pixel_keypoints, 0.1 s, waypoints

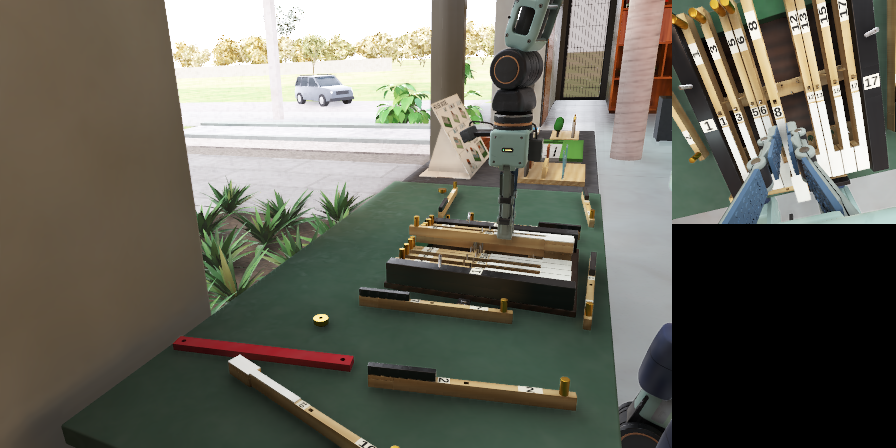R 315 5 922, 5 94 33, 43 -32 84, 10. Base. Camera 405, -5 -94 -32

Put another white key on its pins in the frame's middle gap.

R672416504666512508668508499 B500500500
